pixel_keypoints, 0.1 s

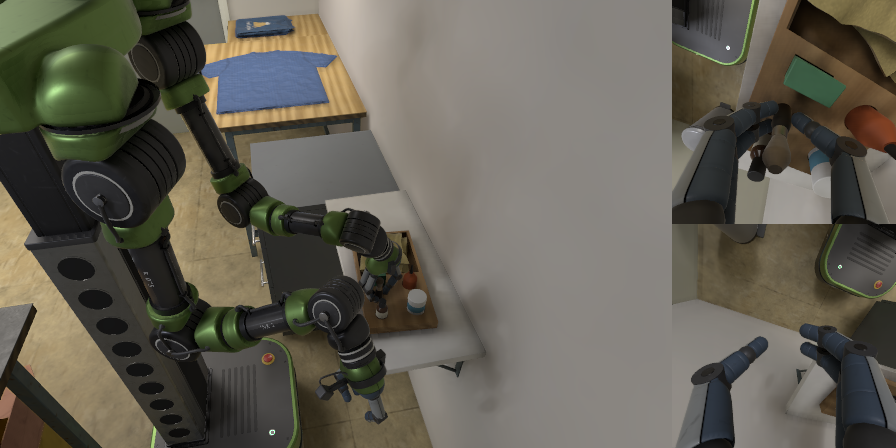R 46 333 799, 2 75 67, -58 -54 62, 35, tips 0 -27 145, 12 25 147, -12 25 147. L 110 171 1084, -2 77 63, 89 -27 36, 15, tips 0 17 145, 12 -15 146, -12 -17 147. Base. Camera 904, -2 -74 -67

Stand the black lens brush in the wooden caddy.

R525715500534785498514746502t500500500i500500500m500500500 L547548500550595502534604498t500506500i500493500m500494500 B500500500
